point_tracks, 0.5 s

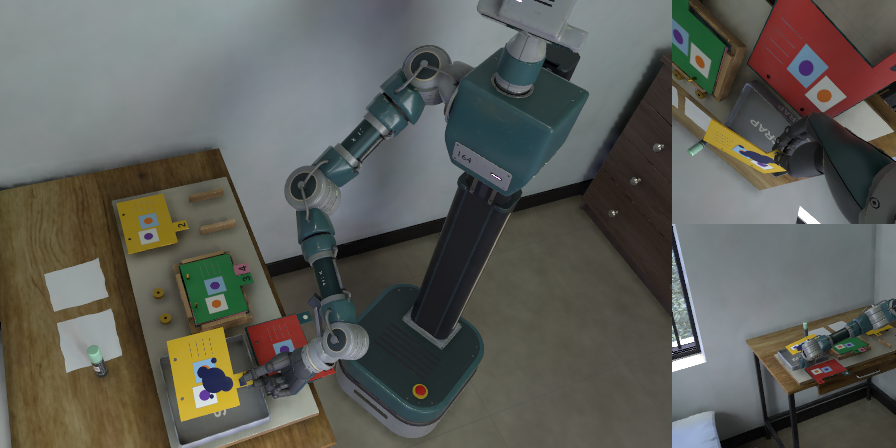R -177 311 1251, -94 26 -22, -8 46 89, 0, tips 16 41 124, 26 52 124, 7 52 125, -10 43 56, -22 42 51. Base. Camera 2010, 10 -63 -77
0: (303.8, 359.3, 1.277)
1: (246.7, 376.6, 1.242)
2: (247.2, 378.9, 1.260)
3: (0.016, 0.041, 0.124)
4: (0.026, 0.052, 0.124)
5: (0.007, 0.052, 0.125)
6: (-0.010, 0.043, 0.056)
7: (-0.022, 0.042, 0.051)
base: (0.000, 0.000, 0.000)

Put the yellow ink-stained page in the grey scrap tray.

0: (293.4, 360.4, 1.222)
1: (240.1, 383.8, 1.242)
2: (245.2, 384.2, 1.259)
3: (0.018, 0.081, 0.101)
4: (0.020, 0.039, 0.118)
5: (0.005, 0.034, 0.114)
6: (-0.010, 0.043, 0.055)
7: (-0.021, 0.042, 0.051)
